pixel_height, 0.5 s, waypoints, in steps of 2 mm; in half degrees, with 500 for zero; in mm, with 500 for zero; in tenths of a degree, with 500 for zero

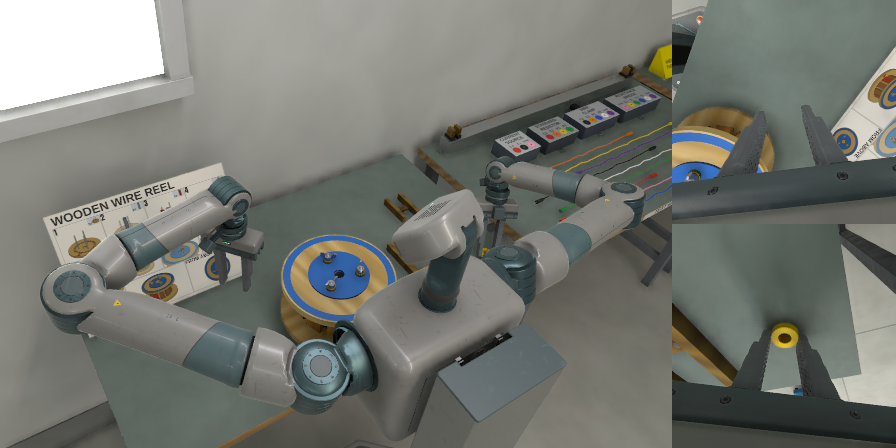R 557 1243 1203, 1 93 -36, 100 0 5, 34. L -152 1046 872, 0 100 0, -95 0 31, 48. Base. Camera 2115, 5 69 72, 100 -8 0

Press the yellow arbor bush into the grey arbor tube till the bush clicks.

R486245450500500500488 L234280534 B500500500
